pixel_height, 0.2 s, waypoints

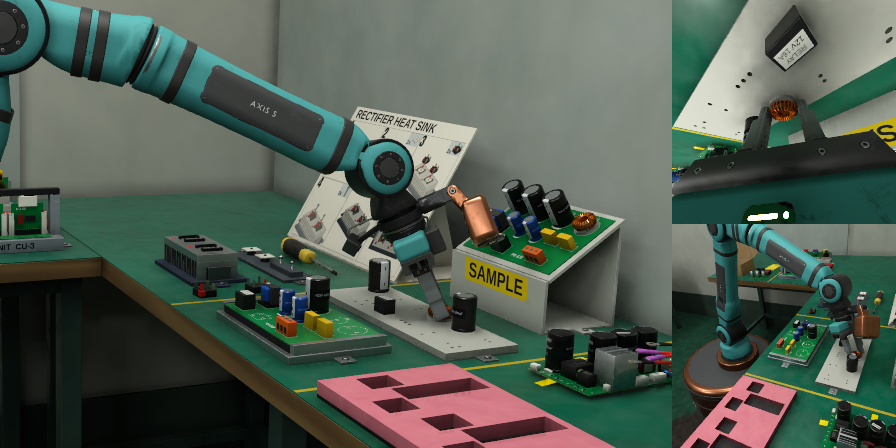R 170 412 1599, 44 90 -2, 4 0 100, 37. Camera 442, 1 18 98, 100 -4 0

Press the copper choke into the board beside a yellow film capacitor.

R438302036500502500463
